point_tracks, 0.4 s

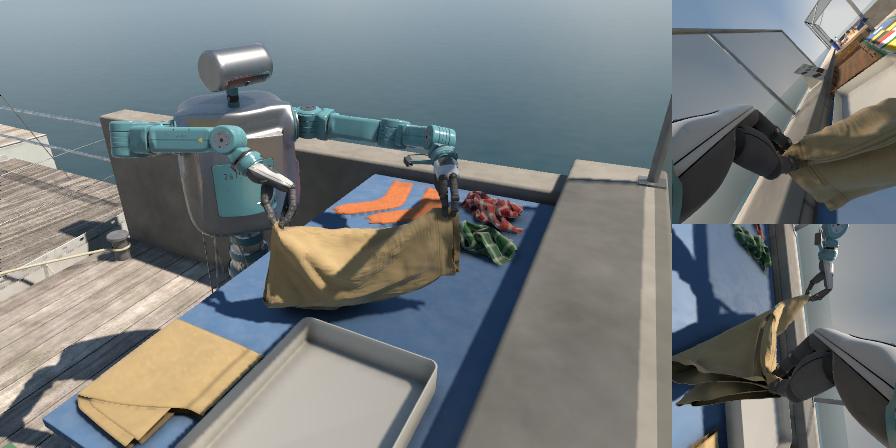R -127 -5 1094, 7 100 -5, 100 -7 2, 0, tips 15 33 125, 21 47 125, 4 48 126. L 263 -29 1122, 7 100 -5, 2 5 100, 3, tips 14 -32 125, 22 -51 126, 4 -50 126. Base. Camera 752, -3 -89 -46
0: (276.3, 169.3, 1.100)
1: (275.5, 221.4, 1.094)
2: (284.2, 220.7, 1.094)
3: (0.015, 0.033, 0.125)
4: (0.021, 0.047, 0.125)
5: (0.004, 0.048, 0.126)
10: (442.6, 160.1, 1.128)
11: (445.9, 210.9, 1.133)
12: (448.0, 210.1, 1.110)
13: (0.014, -0.032, 0.125)
14: (0.022, -0.051, 0.126)
15: (0.004, -0.050, 0.126)
base: (0.000, 0.000, 0.000)

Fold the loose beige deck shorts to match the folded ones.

0: (277.1, 177.3, 1.128)
1: (276.5, 228.2, 1.130)
2: (284.9, 227.6, 1.131)
3: (0.020, 0.071, 0.107)
4: (0.018, 0.024, 0.112)
5: (0.005, 0.035, 0.118)
10: (439.2, 167.4, 1.161)
11: (441.4, 216.6, 1.173)
12: (443.2, 216.6, 1.153)
13: (0.020, -0.072, 0.106)
14: (0.017, -0.024, 0.112)
15: (0.005, -0.038, 0.118)
